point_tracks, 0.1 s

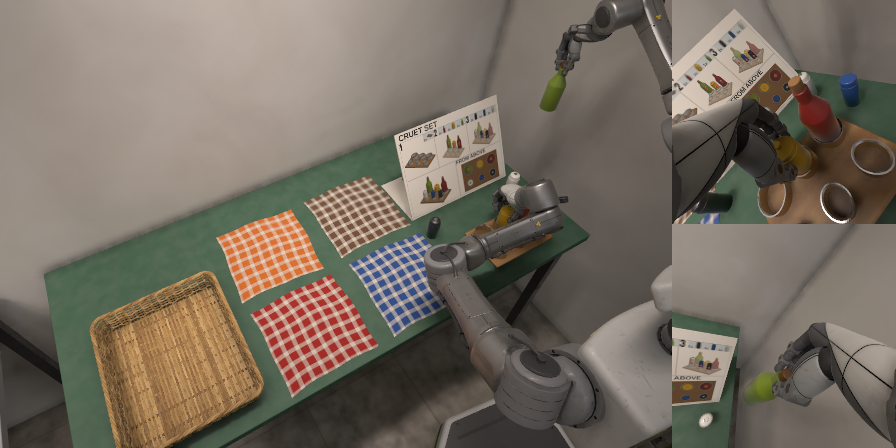R 662 -455 1284, 1 66 75, 1 -75 66, 13, tips 16 33 134, 25 62 135, 6 63 135, -11 58 131. L 547 -36 1407, 2 62 78, 18 77 -62, 39, tips 14 -23 134, 25 -78 135, 7 -78 135, -11 -73 131. Base. Camera 1165, -1 -63 -78
0: (578.7, 25.8, 1.194)
1: (564.0, 69.8, 1.273)
2: (560.2, 63.8, 1.295)
3: (0.016, 0.033, 0.134)
4: (0.025, 0.062, 0.135)
5: (0.006, 0.063, 0.135)
6: (-0.011, 0.058, 0.131)
10: (517.8, 185.8, 1.314)
11: (510.1, 218.7, 1.389)
12: (502.5, 204.9, 1.425)
13: (0.014, -0.023, 0.134)
14: (0.025, -0.078, 0.135)
15: (0.007, -0.078, 0.135)
16: (-0.011, -0.073, 0.131)
base: (0.000, 0.000, 0.000)

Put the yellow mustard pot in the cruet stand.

0: (578.9, 25.5, 1.192)
1: (563.5, 68.3, 1.276)
2: (561.1, 64.6, 1.290)
3: (0.009, 0.052, 0.128)
4: (0.024, 0.052, 0.131)
5: (0.006, 0.055, 0.131)
10: (517.4, 187.1, 1.317)
11: (508.7, 218.1, 1.397)
12: (503.0, 207.8, 1.425)
13: (0.015, -0.043, 0.130)
14: (0.024, -0.065, 0.132)
15: (0.007, -0.072, 0.134)
